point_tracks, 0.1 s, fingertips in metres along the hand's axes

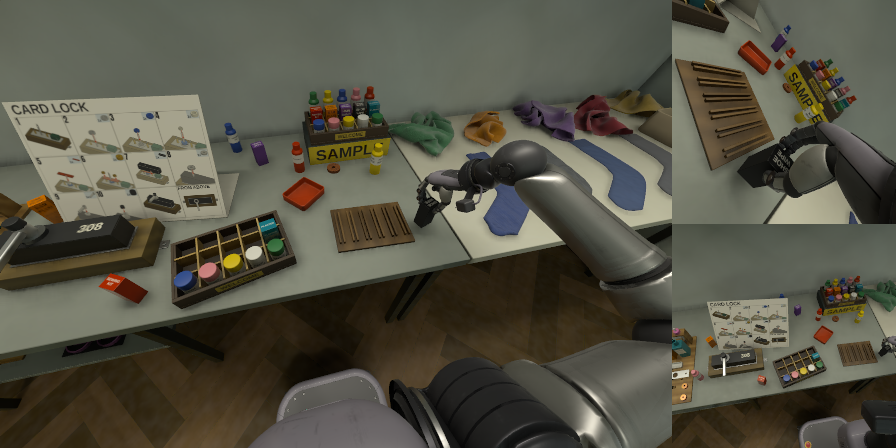R 223 -46 545, 0 62 79, -52 -67 53, 25, tips 13 21 104, 20 58 105, 6 58 105, -8 34 51. Base. Head -13 52. Camera 493, 0 -62 -78
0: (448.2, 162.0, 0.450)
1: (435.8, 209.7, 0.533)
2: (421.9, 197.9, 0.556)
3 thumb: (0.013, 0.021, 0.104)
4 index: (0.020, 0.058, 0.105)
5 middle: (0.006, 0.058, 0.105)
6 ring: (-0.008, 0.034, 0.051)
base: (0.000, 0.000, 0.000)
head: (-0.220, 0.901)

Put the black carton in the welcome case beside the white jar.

0: (445.2, 162.6, 0.427)
1: (431.0, 209.6, 0.515)
2: (419.6, 202.5, 0.529)
3 thumb: (0.014, 0.029, 0.103)
4 index: (0.019, 0.055, 0.104)
5 middle: (0.006, 0.054, 0.103)
6 ring: (-0.008, 0.034, 0.049)
